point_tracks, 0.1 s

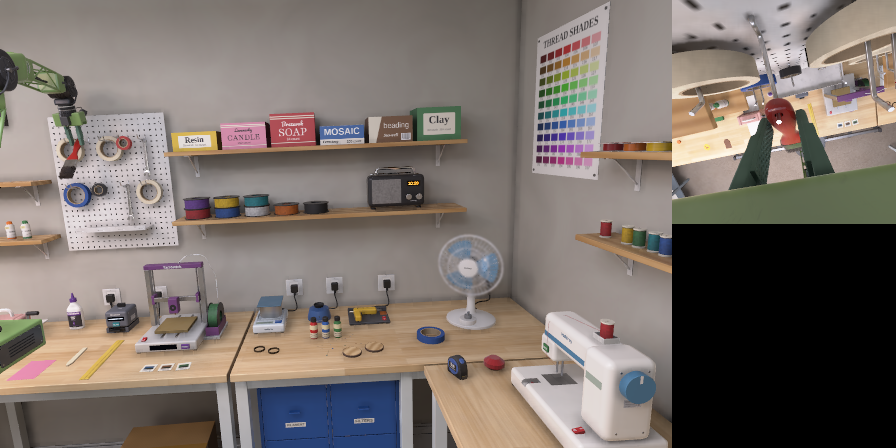R -1123 -341 1780, 4 91 40, 100 -5 2, 30. Base. Camera 782, -4 -98 -18
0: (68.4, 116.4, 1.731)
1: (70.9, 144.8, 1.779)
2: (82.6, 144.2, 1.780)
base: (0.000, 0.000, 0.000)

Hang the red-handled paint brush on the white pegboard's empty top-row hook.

0: (67.0, 117.5, 1.722)
1: (74.6, 145.0, 1.783)
2: (79.5, 144.7, 1.784)
